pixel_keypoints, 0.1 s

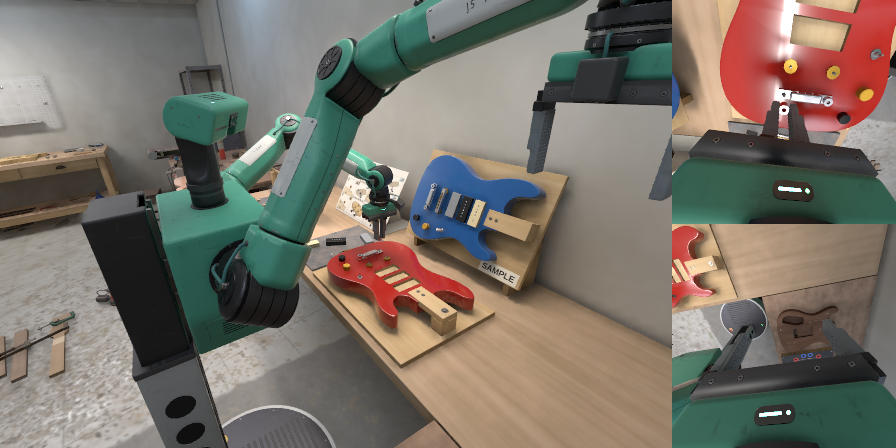R 278 -56 353, 6 91 41, 49 33 -80, 110. L 152 40 1131, 6 91 42, -89 24 -39, 14. Base. Camera 655, -6 -91 -41

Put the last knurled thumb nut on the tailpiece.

R784236504693406503829443504 L542471502540519504545518499 B500500500
